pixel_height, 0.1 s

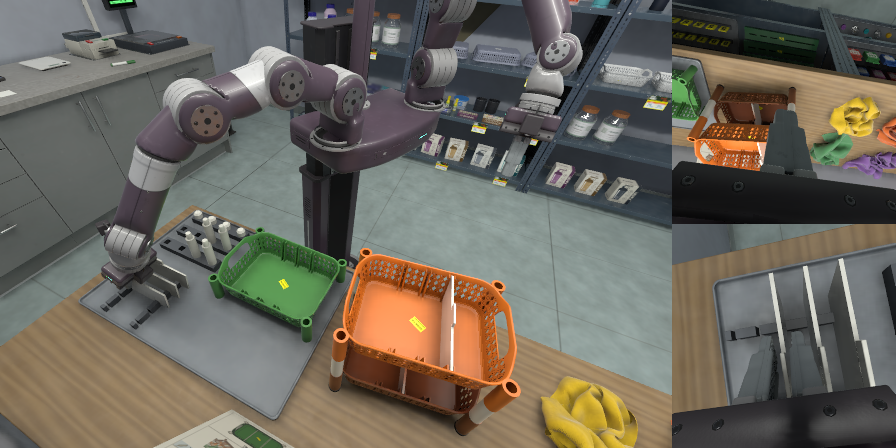R -470 615 442, -45 86 22, 43 0 90, 18. L 392 341 558, -17 93 -32, 89 0 -45, 0. Base. Camera 680, 3 68 73, 100 -5 0

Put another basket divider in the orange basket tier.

R131279061500500500500 L507169339 B500500500
